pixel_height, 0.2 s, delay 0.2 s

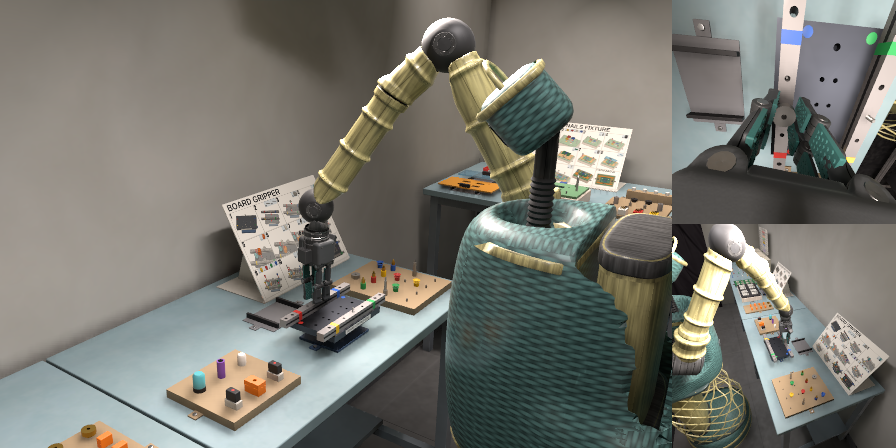R -46 699 1514, 0 100 0, 68 0 -74, 23. Base. Camera 783, 0 32 95, 100 0 0

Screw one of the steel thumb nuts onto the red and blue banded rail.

R316291086500432500512 B500500500
